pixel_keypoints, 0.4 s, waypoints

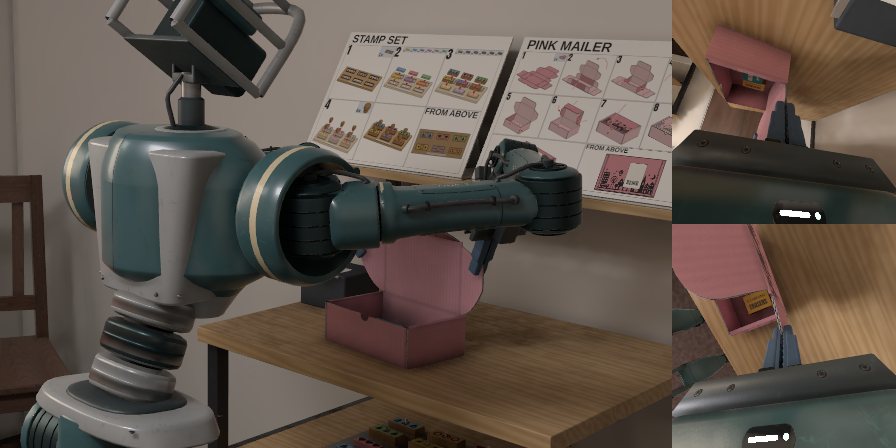R 239 71 1831, -22 82 52, 86 -9 50, 2. L 49 48 2061, 50 81 -29, 66 -15 74, 2. Base. Camera 567, 2 -98 -18

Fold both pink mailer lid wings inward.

R634475493622562499632562494 L477469470518540488517543488 B500500500
